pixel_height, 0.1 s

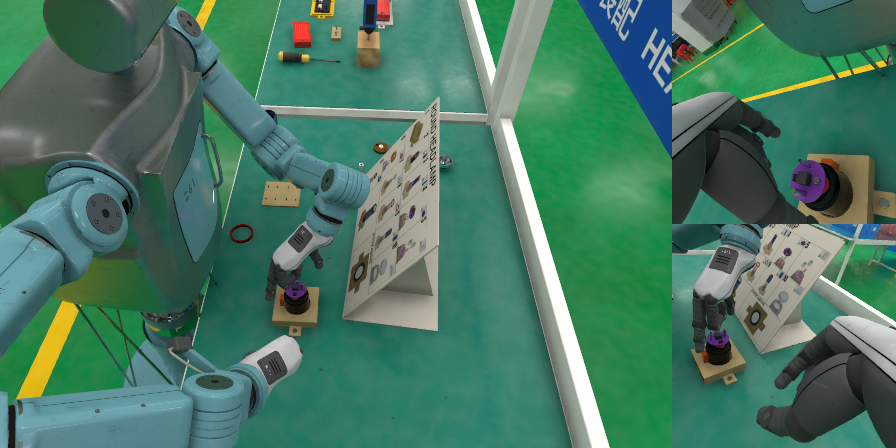R -97 722 367, -25 88 41, 85 0 53, 12, tips 16 28 124, 15 66 125, 6 43 74. L -68 800 572, 0 100 0, 77 0 63, 71, tips 16 12 123, 15 -106 124, 6 -43 74. Base. Camera 904, 1 75 67, 100 -1 0

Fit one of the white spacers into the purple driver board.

R265359183500500500499t500500500i500500500m500501500 L281267104503484503481t500483502i500510502m500500500
